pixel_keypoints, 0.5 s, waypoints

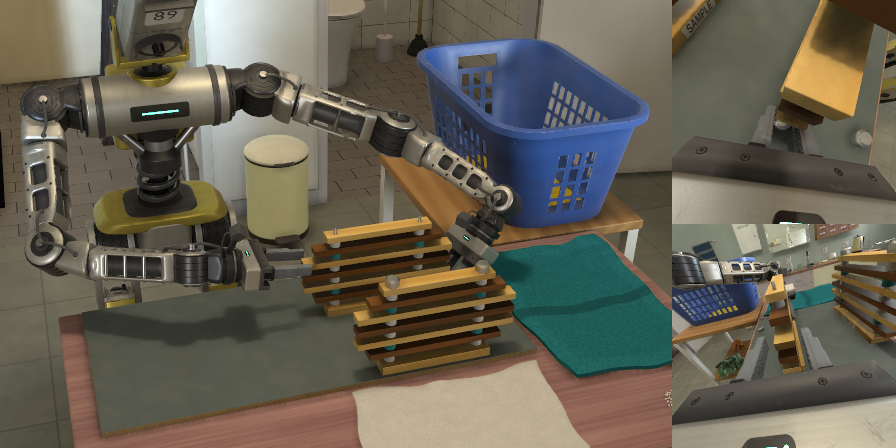R -66 72 1877, 95 -4 32, 30 47 -83, 47. L 212 123 2001, -59 80 7, -49 -43 76, 25. Base. Camera 1112, 1 -87 -49

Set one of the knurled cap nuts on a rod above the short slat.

R408562503466547498472567507 L653497495614566493627579496
